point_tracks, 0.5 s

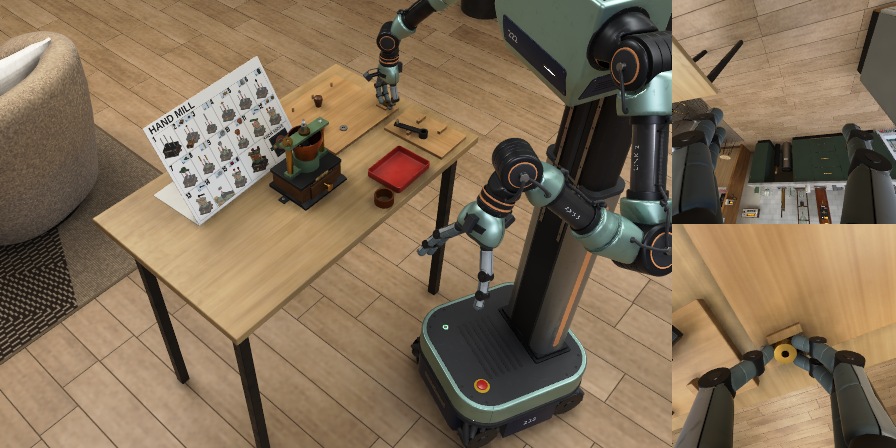R 163 -390 2220, 2 69 73, -45 -64 62, 19, tips 0 -19 146, 12 16 147, -12 17 147. L 209 90 1243, -36 79 49, 53 61 -59, 126, tips 0 75 145, 12 -74 147, -12 -74 147. Base. Camera 1382, -2 -69 -73
0: (387.5, 68.8, 2.133)
1: (389.2, 104.0, 2.208)
2: (383.2, 97.5, 2.232)
3: (0.000, -0.019, 0.146)
4: (0.012, 0.016, 0.147)
5: (-0.012, 0.017, 0.147)
10: (483.1, 220.0, 1.185)
11: (478.5, 301.0, 1.200)
12: (427.0, 247.8, 1.287)
13: (0.000, 0.075, 0.145)
14: (0.012, -0.074, 0.147)
15: (-0.012, -0.074, 0.147)
base: (0.000, 0.000, 0.000)

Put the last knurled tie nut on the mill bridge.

0: (387.6, 65.9, 2.126)
1: (388.0, 99.8, 2.207)
2: (384.6, 96.2, 2.220)
3: (0.000, -0.006, 0.141)
4: (0.012, 0.007, 0.143)
5: (-0.012, 0.007, 0.143)
10: (483.2, 220.1, 1.184)
11: (478.5, 301.1, 1.200)
12: (427.0, 247.7, 1.287)
